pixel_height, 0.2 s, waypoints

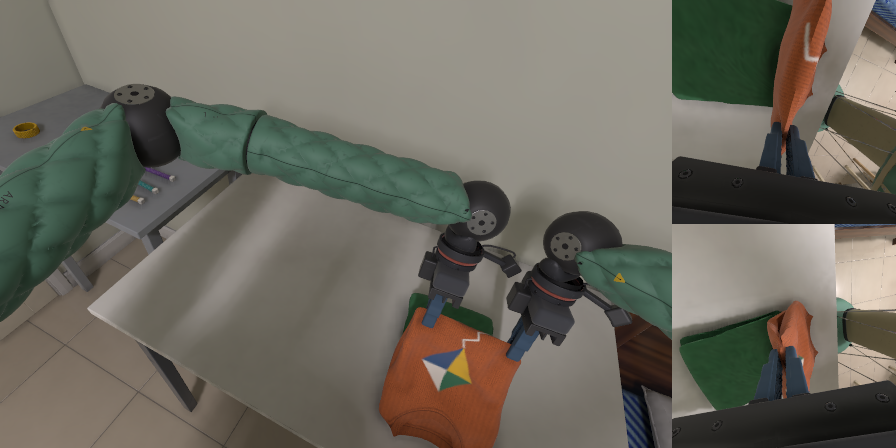R 341 523 248, -12 95 -30, -35 -32 -88, 7. L 209 523 301, -12 95 -30, -35 -32 -88, 7. Base. Camera 711, 6 71 70, 100 -9 0

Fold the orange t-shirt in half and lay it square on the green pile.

R508337168495500502501 L428307168495500502498 B500500500
